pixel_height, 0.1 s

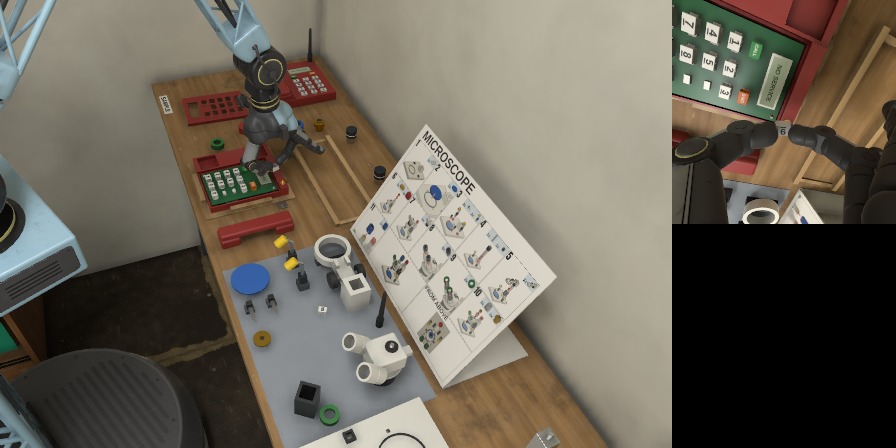R -102 851 992, 7 100 6, 76 -9 65, 9, tips 0 -18 158, 30 111 167, 0 14 160, -30 112 167. Base. Camera 933, 4 72 69, 100 -5 0

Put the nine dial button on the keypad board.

R260167082500462501491t500502499i500500500m500497498r500504496 B500500500
